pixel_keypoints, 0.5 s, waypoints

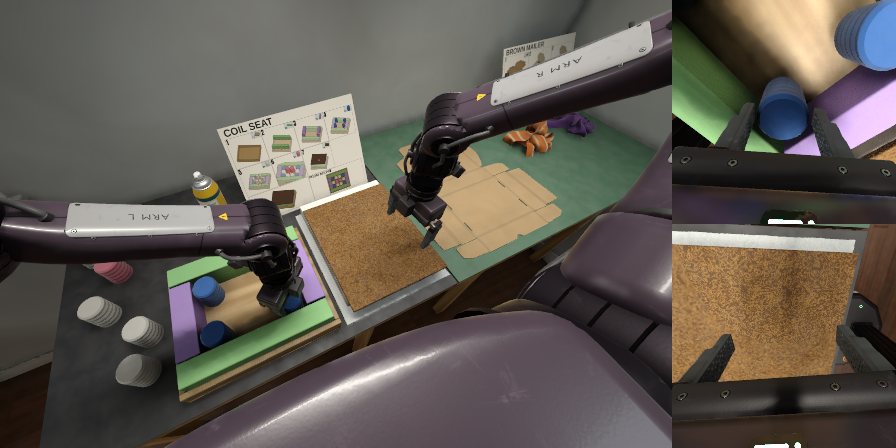R 175 4 637, 0 59 80, 54 68 -50, 110. L -114 175 620, 0 59 81, 34 -76 55, 61. Base. Head -25 54. Camera 691, 0 -59 -81

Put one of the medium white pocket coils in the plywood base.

R583450500553475500589530499 L398574423426582444404640426 B500500500
